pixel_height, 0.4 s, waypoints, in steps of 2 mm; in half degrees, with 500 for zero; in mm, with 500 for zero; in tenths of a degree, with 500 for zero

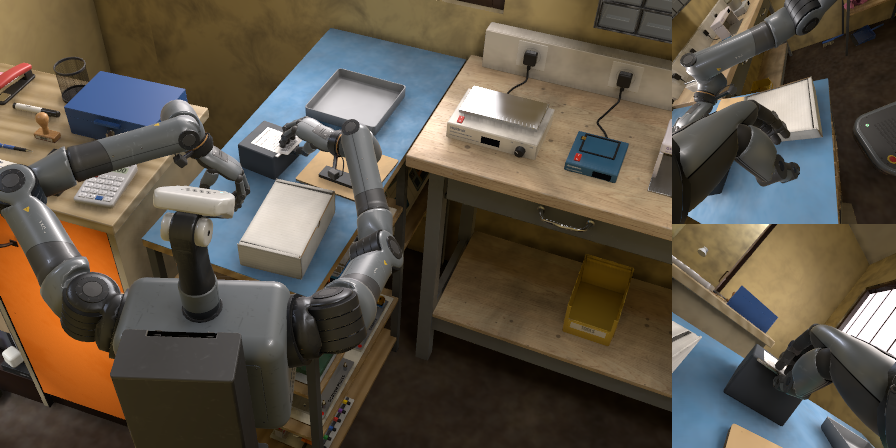R -143 1321 1652, -58 72 38, -61 -70 37, 8, tips 17 35 124, 25 59 125, 6 60 125, -13 57 121. L -278 1258 1378, -19 98 -11, -97 -20 -12, 41, tips 17 -18 123, 26 -75 125, 6 -75 125, -15 -75 121. Base. Camera 2282, -1 69 72, 100 2 0

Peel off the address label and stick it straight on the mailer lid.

R289142486500500500492t501507498i500494499m500497500r500497500 L221201512500500500499t500500500i500500500m500500500r500501500 B500500500
